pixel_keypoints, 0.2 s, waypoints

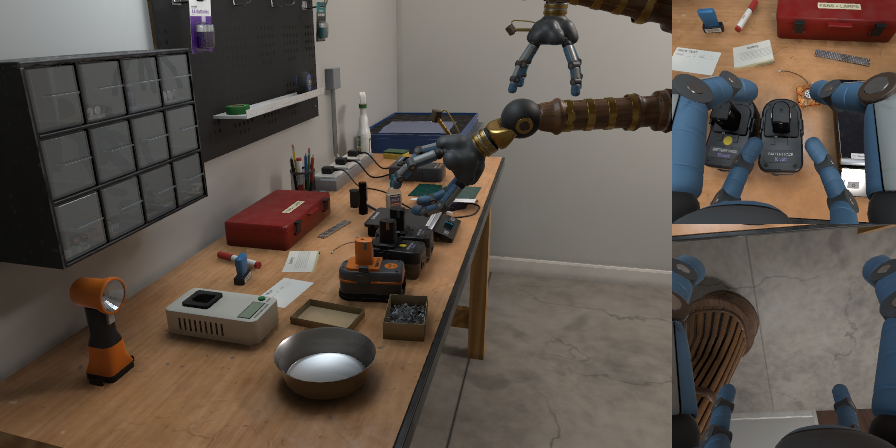R 575 -379 1551, 0 94 34, 93 -12 34, 195, tips 0 -110 179, 109 0 179, 0 109 179, -109 0 179. L 174 -75 1296, -75 51 43, -22 -79 57, 81, tips 0 50 179, 50 0 179, 0 -50 179, -50 0 179. Camera 520, -5 -95 -32

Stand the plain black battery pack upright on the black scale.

R713224500675295500738290500 L610429511562451506573493513t500492500i492500500m500508500r508500500
